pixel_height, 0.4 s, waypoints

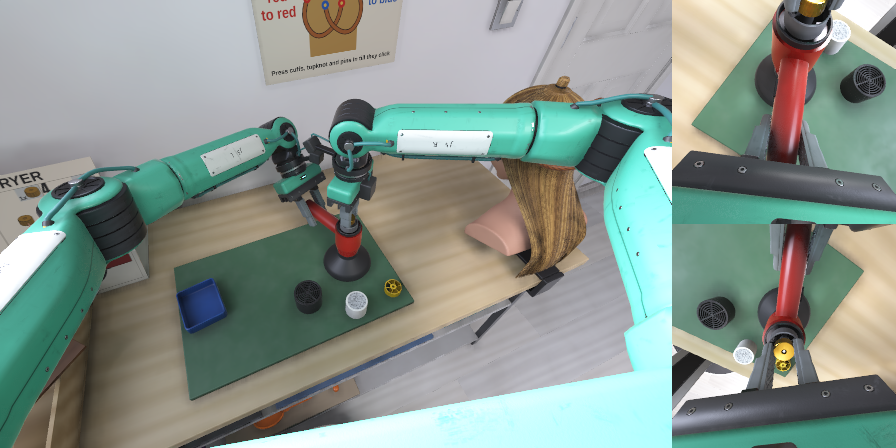R 28 485 435, 0 100 0, 43 0 90, 23. L -44 563 504, 41 82 -40, -69 -1 -72, 31. Base. Head -9 49. Camera 668, 0 76 65, 100 0 0

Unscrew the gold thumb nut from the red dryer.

R348216184500550500515 L317216105500500500469 B500500500
